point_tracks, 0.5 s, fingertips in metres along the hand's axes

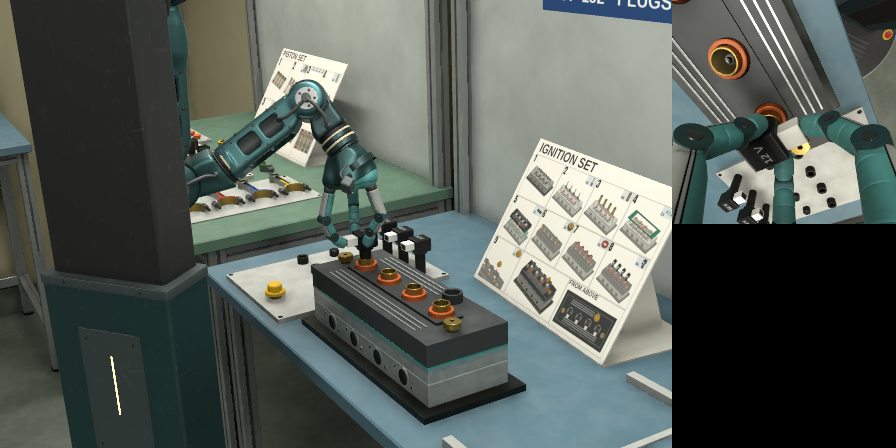R 31 21 1609, 8 94 33, -84 -12 53, 33, tips 0 -25 152, 21 12 152, -22 13 153. Base. Camera 715, -6 -94 -33
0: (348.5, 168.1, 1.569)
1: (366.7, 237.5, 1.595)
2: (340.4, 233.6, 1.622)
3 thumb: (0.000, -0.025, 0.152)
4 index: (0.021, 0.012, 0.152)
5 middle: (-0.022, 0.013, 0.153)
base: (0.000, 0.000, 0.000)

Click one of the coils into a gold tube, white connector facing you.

0: (349.0, 180.3, 1.576)
1: (363.7, 248.5, 1.605)
2: (344.8, 245.7, 1.626)
3 thumb: (0.000, -0.013, 0.148)
4 index: (0.009, 0.005, 0.147)
5 middle: (-0.008, 0.002, 0.146)
base: (0.000, 0.000, 0.001)
